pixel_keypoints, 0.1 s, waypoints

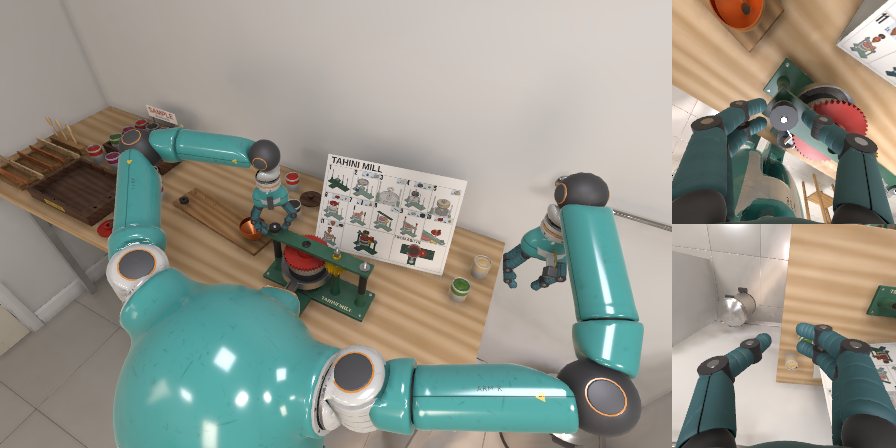R 389 117 762, -2 70 71, -95 -24 20, 27, tips 0 -23 146, 12 21 146, -12 22 147. L -168 6 1016, -2 69 72, 99 -9 12, 38, tips 0 29 145, 12 -27 147, -12 -27 146. Base. Camera 926, 3 -70 -71

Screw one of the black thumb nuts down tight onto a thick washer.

R711526500700588499673579501t500500500i500500500m500500500 L434453500446500499431503501t500491500i500509500m500509500 B500500500
